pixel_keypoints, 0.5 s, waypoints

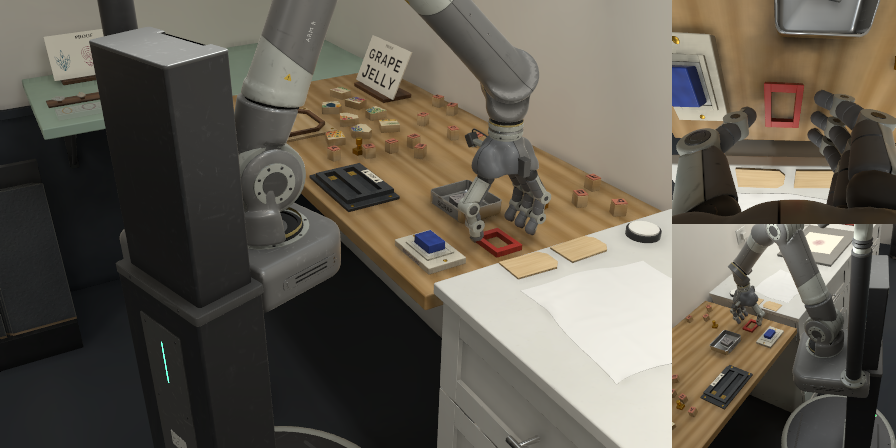R 303 -1 1392, 5 87 48, 90 -25 36, 75, tips 0 -50 176, 30 48 178, 0 48 178, -30 48 178. Base. Camera 1539, -3 -88 -48

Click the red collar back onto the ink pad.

R664426508643521510678505505t500509500i500491500m500491500r500491500 B500500500
